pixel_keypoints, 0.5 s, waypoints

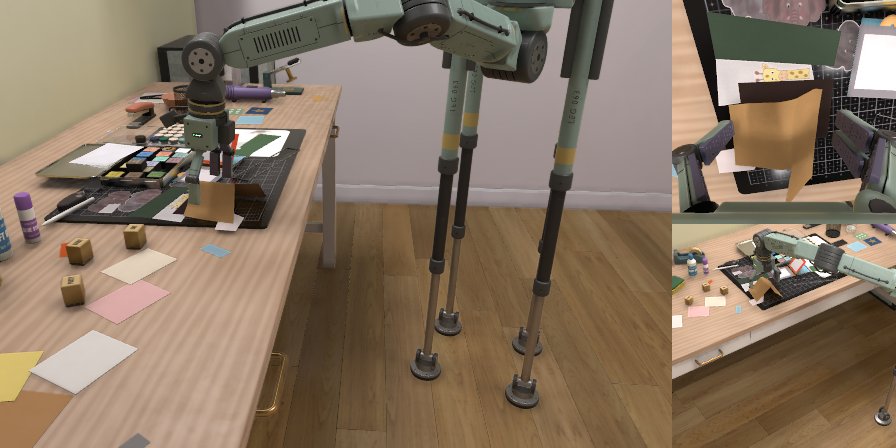R -241 -68 1041, -9 86 49, 19 -47 86, 115. Camera 1192, 0 -90 -43

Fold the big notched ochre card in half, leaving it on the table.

R362375479356483509380435481
